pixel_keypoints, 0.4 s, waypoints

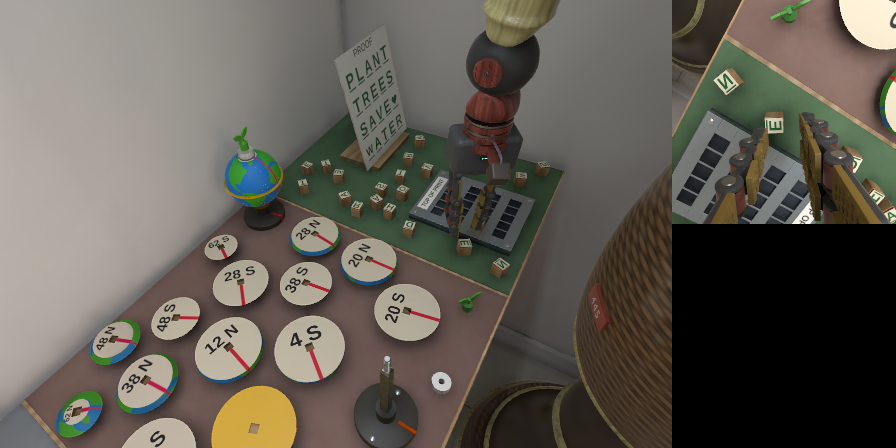R 223 -8 682, 8 69 72, -100 7 4, 29. Base. Camera 602, -8 -69 -72

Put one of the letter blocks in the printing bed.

R636426570642501558615504561 B500500500
